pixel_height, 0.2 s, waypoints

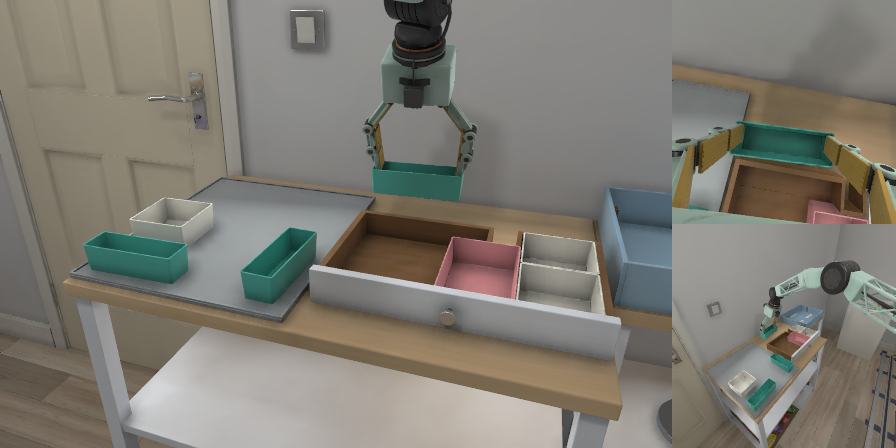R 163 354 1021, 10 95 30, 95 0 -30, 154. Base. Camera 493, 0 43 90, 100 1 0

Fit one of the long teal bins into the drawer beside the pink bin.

R435175149500499501501 B500500500
